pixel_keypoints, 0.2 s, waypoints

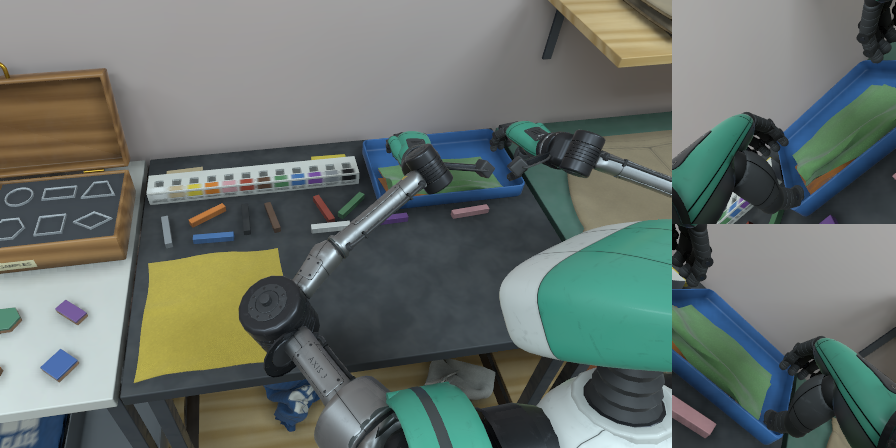R 345 -130 1096, -8 38 92, -31 -89 34, 56, tips 15 11 124, 21 82 126, 4 83 126, -12 83 122, -27 85 110. L 149 -109 1071, -7 38 92, 0 92 -38, 55, tips 15 -12 124, 21 -82 125, 4 -82 125, -13 -83 122, -28 -85 109. Base. Camera 1593, 1 -70 -72

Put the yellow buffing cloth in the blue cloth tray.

R691351492676428490658378494t500500500i500500500m500500500r500500500l500500500 L587365491575439491573393491t500500500i500500500m500500500r500500500l500501500
